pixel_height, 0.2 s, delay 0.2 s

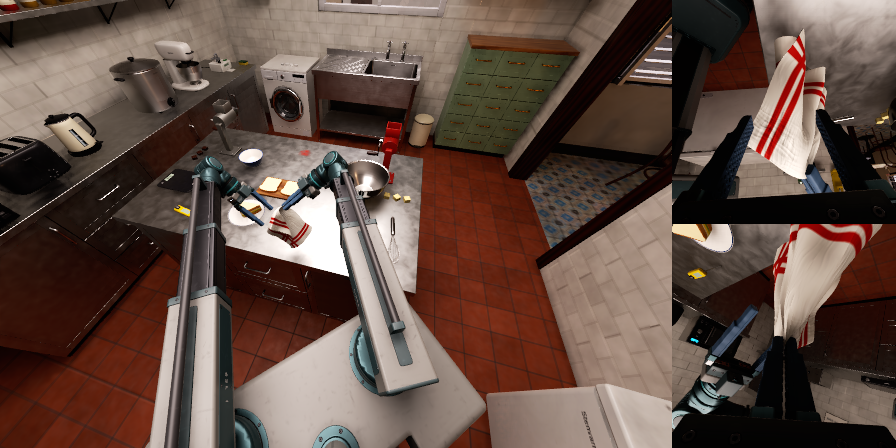R -183 601 565, -76 61 -23, 46 26 -85, 2. L -269 644 559, 60 79 -14, 23 0 97, 70. Camera 890, 0 78 63, 100 0 0

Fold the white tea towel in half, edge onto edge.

R286197316520488521502 L260208246500500500500
